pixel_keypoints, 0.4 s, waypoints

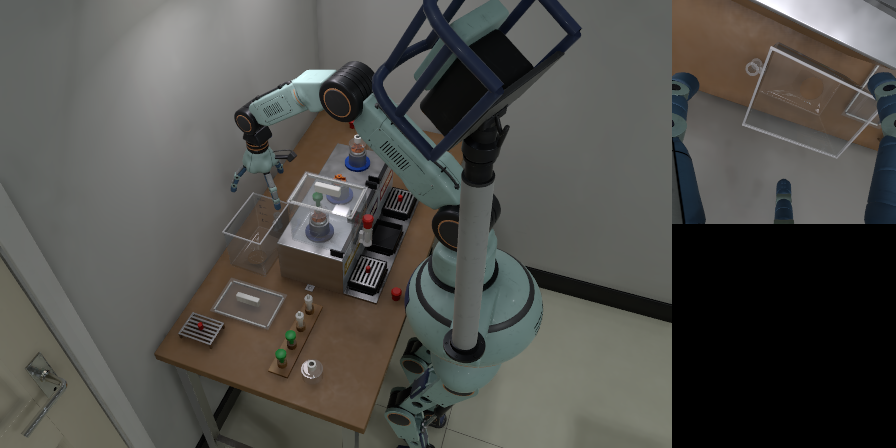R -208 -103 1674, 2 69 72, -49 64 -60, 142, tips 0 -87 143, 75 43 144, -75 43 144. Base. Camera 2078, -2 -69 -72

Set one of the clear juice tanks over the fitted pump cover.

R417420505435441506408495503t500500501i500500500m500500500
